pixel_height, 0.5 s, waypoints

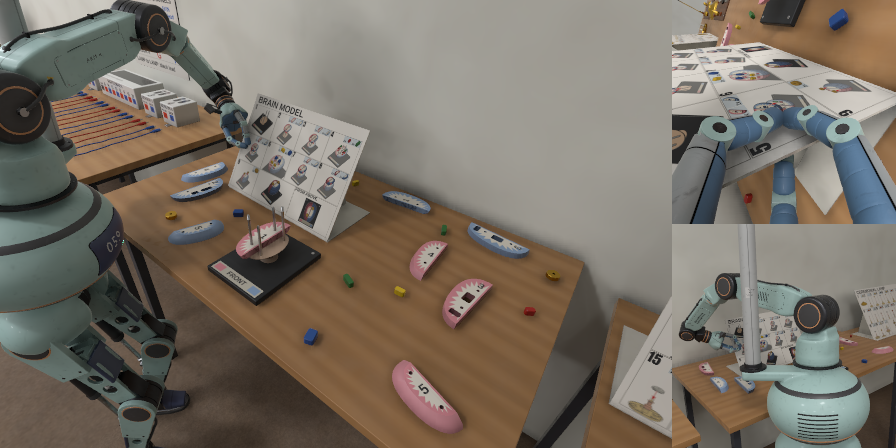R -255 464 1060, 50 46 -73, -30 89 35, 2, tips 0 -9 146, 6 2 146, -9 5 147. Base. Camera 598, 2 58 81, 100 -4 0

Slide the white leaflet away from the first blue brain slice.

R246142135500500500518t500488500i512507500m490506500
